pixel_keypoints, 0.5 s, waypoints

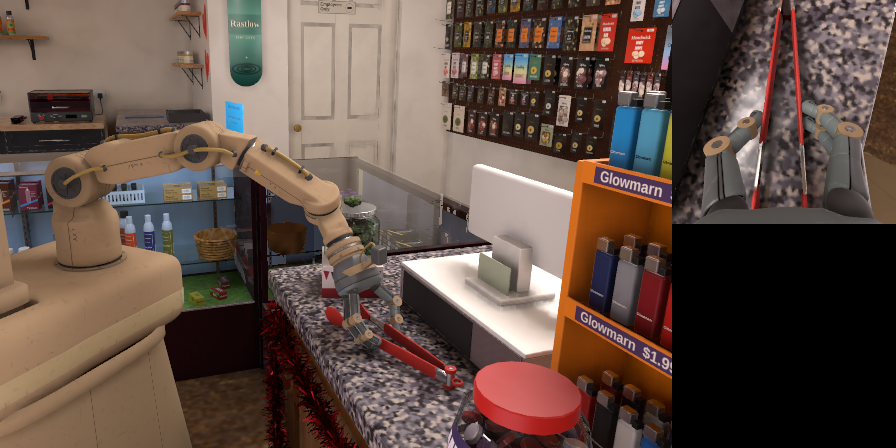R 72 166 871, 42 88 -23, -78 22 -58, 37, tips 0 -27 123, 10 24 123, -10 24 123. Camera 423, 1 -96 -28

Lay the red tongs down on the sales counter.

R513556500565650507526675492t500488499i500515499m500515499
